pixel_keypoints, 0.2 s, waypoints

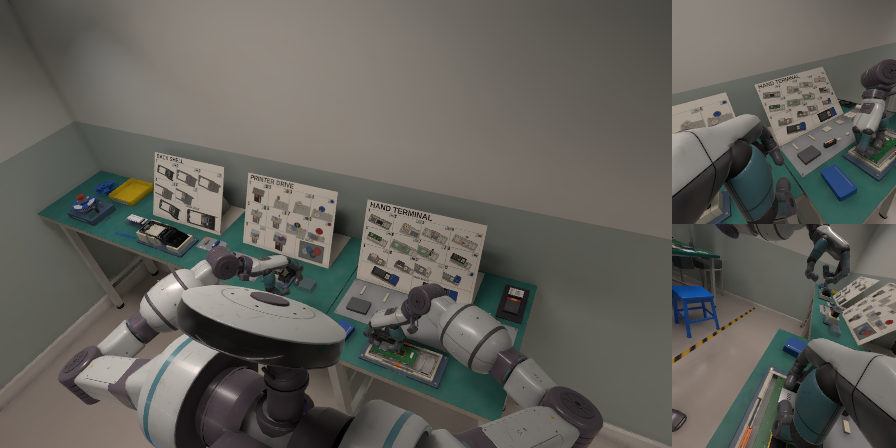R 151 387 1429, 2 88 48, -86 -23 46, 8, tips 24 39 133, 26 79 136, 9 55 81. L -139 210 1468, 48 76 43, -65 64 -41, 10, tips 24 -37 133, 26 -80 135, 9 -54 93. Base. Camera 1259, -13 -75 -64

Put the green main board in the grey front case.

R548640502550686503545682500t500504498i500497499m500500500 L436555500454599501458593499t500500499i500500500m500500500 B500500500
